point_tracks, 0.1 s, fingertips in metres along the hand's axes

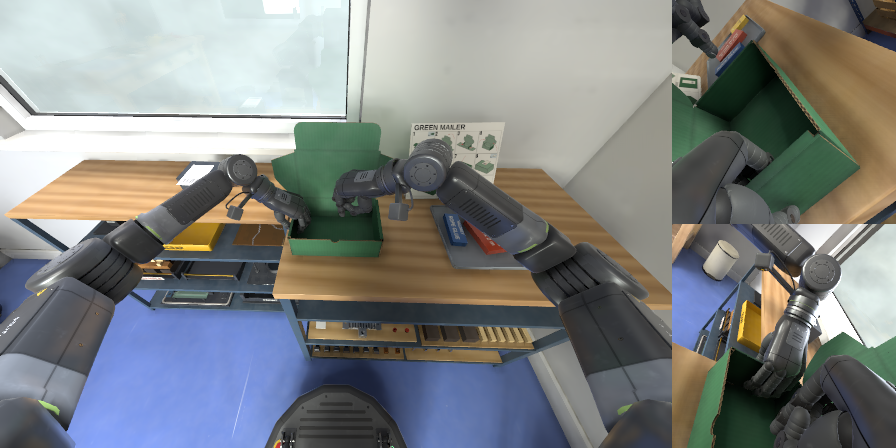R 21 -27 539, -17 53 83, -91 -40 6, 0, tips 22 45 81, 17 51 125, 6 43 74, -10 40 66, -23 39 61. L -120 14 652, 1 60 80, -100 -5 5, 3, tips 15 -41 122, 20 -59 125, 4 -59 125, -12 -59 121, -28 -58 109. Base. Head 0 42. Camera 519, 0 -68 -74
0: (356.1, 176.8, 0.439)
1: (347.4, 213.4, 0.538)
2: (339.7, 210.1, 0.540)
3 thumb: (0.022, 0.045, 0.081)
4 index: (0.017, 0.051, 0.125)
5 middle: (0.006, 0.043, 0.074)
6 ring: (-0.010, 0.040, 0.066)
7 little: (-0.023, 0.039, 0.061)
10: (286.3, 199.8, 0.556)
11: (289.8, 227.7, 0.653)
12: (297.7, 228.2, 0.652)
13 thumb: (0.015, -0.041, 0.122)
14 index: (0.020, -0.059, 0.125)
15 middle: (0.004, -0.059, 0.125)
16 ring: (-0.012, -0.059, 0.121)
17 little: (-0.028, -0.058, 0.109)
base: (0.000, 0.000, 0.000)
head: (0.002, 0.727)

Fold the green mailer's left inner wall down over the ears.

0: (349.3, 184.6, 0.436)
1: (338.2, 217.1, 0.538)
2: (331.2, 212.6, 0.539)
3 thumb: (0.022, 0.045, 0.080)
4 index: (0.017, 0.048, 0.125)
7 little: (-0.023, 0.039, 0.060)
10: (286.4, 199.8, 0.556)
11: (290.4, 227.8, 0.653)
12: (297.2, 228.1, 0.652)
13 thumb: (0.018, -0.065, 0.110)
14 index: (0.020, -0.041, 0.117)
15 middle: (0.005, -0.049, 0.120)
16 ring: (-0.012, -0.058, 0.120)
17 little: (-0.027, -0.057, 0.109)
